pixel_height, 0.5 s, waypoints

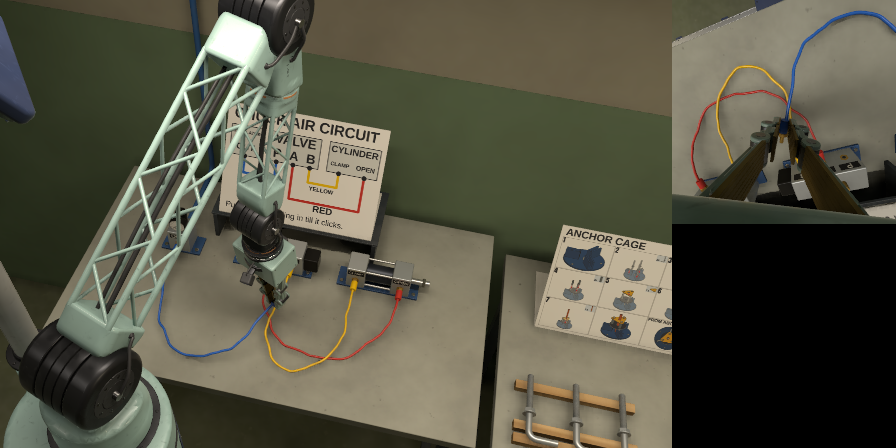R -73 1453 965, 9 99 9, -79 2 61, 15. Base. Camera 1563, 4 77 64, 100 -5 0

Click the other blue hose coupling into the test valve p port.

R245271092501460502485 B500500500
